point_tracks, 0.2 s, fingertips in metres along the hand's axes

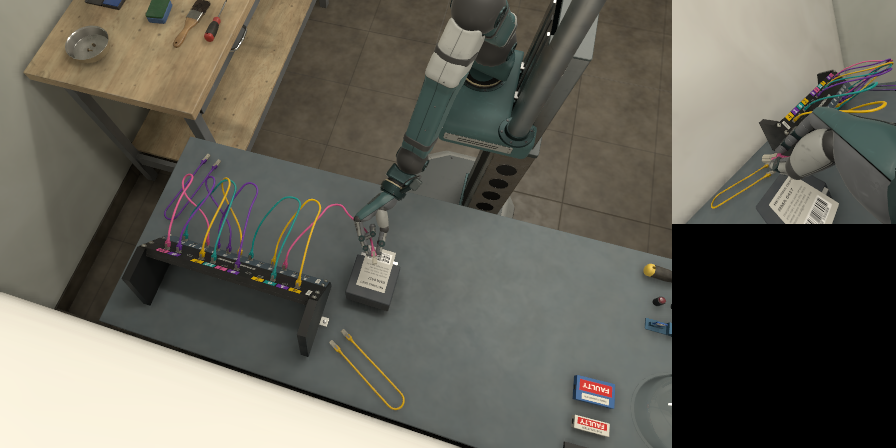R 90 61 1107, 10 99 5, -99 10 4, 1, tips 15 36 125, 16 59 126, 6 45 64. Base. Camera 2090, -5 -38 -93
0: (367.8, 198.7, 1.100)
1: (376.9, 248.3, 1.107)
2: (368.3, 249.1, 1.107)
3 thumb: (0.015, 0.036, 0.125)
4 index: (0.016, 0.059, 0.126)
5 middle: (0.006, 0.045, 0.064)
base: (0.000, 0.000, 0.000)

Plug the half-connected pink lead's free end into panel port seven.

0: (355.0, 187.9, 1.096)
1: (360.4, 238.3, 1.100)
2: (351.9, 238.5, 1.101)
3 thumb: (0.017, 0.046, 0.122)
4 index: (0.018, 0.048, 0.123)
5 middle: (0.006, 0.045, 0.065)
